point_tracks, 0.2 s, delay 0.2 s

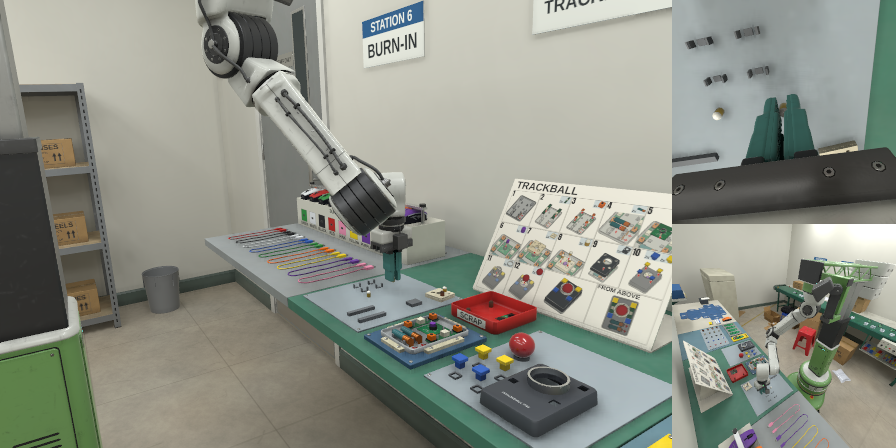R 144 130 1229, 5 97 22, 87 -15 48, 9. Base. Camera 440, -5 -97 -22
0: (390.4, 228.3, 1.202)
1: (387.1, 275.4, 1.222)
2: (396.3, 273.1, 1.236)
base: (0.000, 0.000, 0.000)

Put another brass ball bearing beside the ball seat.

0: (414.8, 219.8, 1.161)
1: (412.3, 268.3, 1.182)
2: (418.7, 266.7, 1.192)
